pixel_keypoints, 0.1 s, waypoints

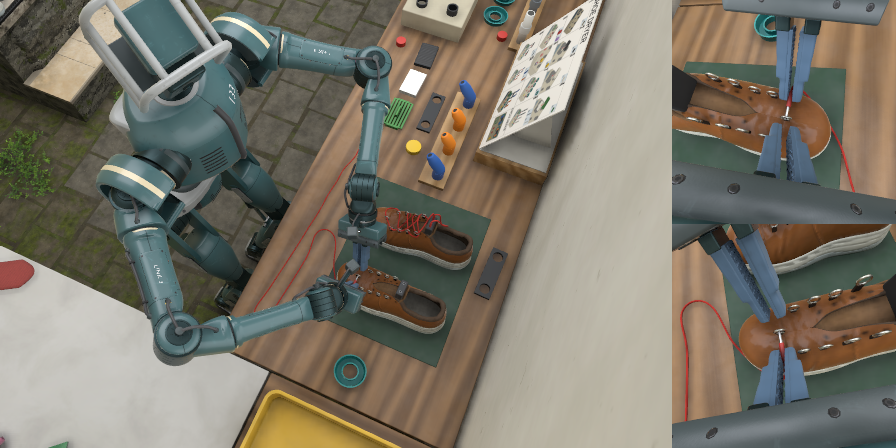R 39 155 1378, 34 -7 94, 89 35 -30, 5. L 62 101 1392, -1 88 47, -85 -25 46, 8. Base. Camera 1392, -2 -43 -90

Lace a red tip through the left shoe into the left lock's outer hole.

R500600502513586501519590503 L529500498518557502530565502 B500500500
